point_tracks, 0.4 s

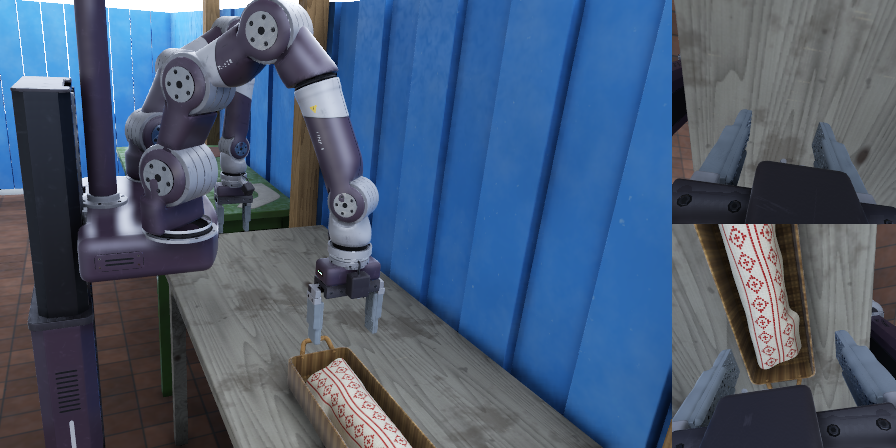R 12 174 896, -6 94 32, -90 9 -42, 94. L -283 7 1485, -7 94 32, 91 -7 41, 60. Base. Camera 653, 7 -94 -32
0: (347.7, 261.1, 0.857)
1: (372.5, 322.1, 0.920)
2: (310.9, 333.6, 0.872)
10: (232.6, 183.5, 1.447)
11: (246.4, 224.7, 1.502)
12: (217.5, 226.8, 1.469)
base: (0.000, 0.000, 0.000)

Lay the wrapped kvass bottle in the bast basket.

done
